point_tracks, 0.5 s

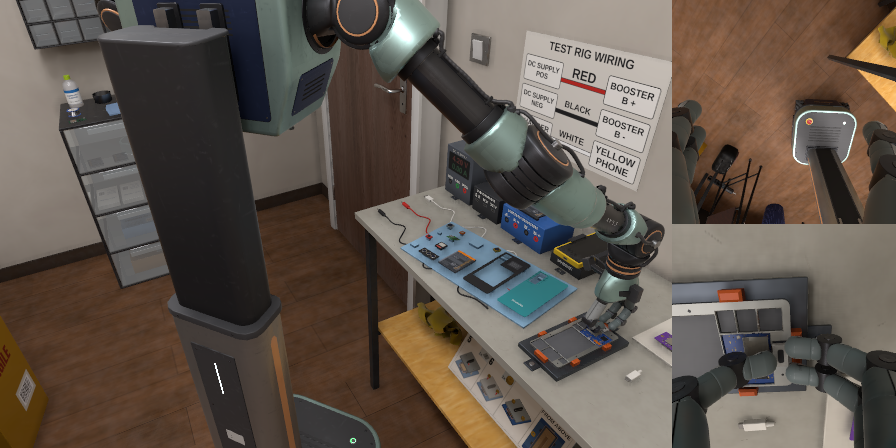R 552 212 1006, 6 84 54, 90 -28 33, 6, tips 0 -14 130, 12 9 131, -12 8 132. L -202 -310 1487, 6 84 53, 89 19 -41, 126, tips 0 75 145, 12 -74 147, -12 -74 147. Base. Camera 775, -6 -84 -54
0: (617.3, 280.6, 0.942)
1: (598.4, 328.1, 1.002)
2: (607.3, 323.8, 1.011)
3: (0.000, -0.014, 0.130)
4: (0.012, 0.009, 0.131)
5: (-0.012, 0.008, 0.132)
10: (263.1, 82.0, 1.422)
11: (289.0, 124.0, 1.457)
12: (248.8, 118.8, 1.516)
13: (0.000, 0.075, 0.145)
14: (0.012, -0.074, 0.147)
15: (-0.012, -0.074, 0.147)
base: (0.000, 0.000, 0.000)

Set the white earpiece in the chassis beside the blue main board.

0: (617.3, 280.6, 0.942)
1: (597.4, 328.5, 1.001)
2: (608.2, 323.3, 1.012)
3: (0.000, -0.017, 0.130)
4: (0.012, 0.011, 0.131)
5: (-0.012, 0.010, 0.132)
10: (263.0, 82.0, 1.422)
11: (289.1, 124.0, 1.457)
12: (248.9, 118.8, 1.516)
